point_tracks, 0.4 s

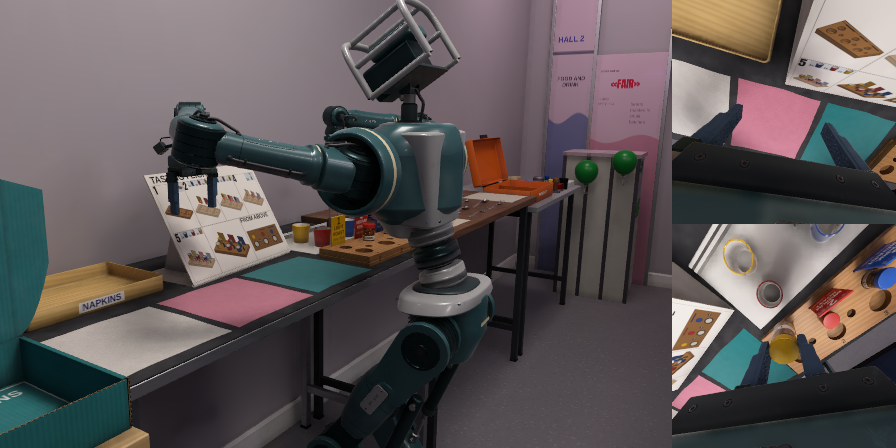R -1 -113 1754, 0 98 19, 90 -8 43, 37. L -333 -43 1365, 0 98 19, 51 -16 84, 110. Base. Camera 1263, 0 -98 -19
0: (334.5, 145.6, 1.732)
1: (326.0, 186.2, 1.742)
2: (342.9, 185.1, 1.767)
10: (191.1, 153.5, 1.342)
11: (212.4, 201.2, 1.419)
12: (172.5, 208.7, 1.310)
base: (0.000, 0.000, 0.000)

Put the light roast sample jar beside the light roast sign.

0: (342.3, 147.3, 1.678)
1: (334.1, 189.1, 1.689)
2: (350.3, 188.1, 1.711)
10: (191.1, 153.4, 1.342)
11: (212.5, 201.2, 1.419)
12: (172.5, 208.6, 1.310)
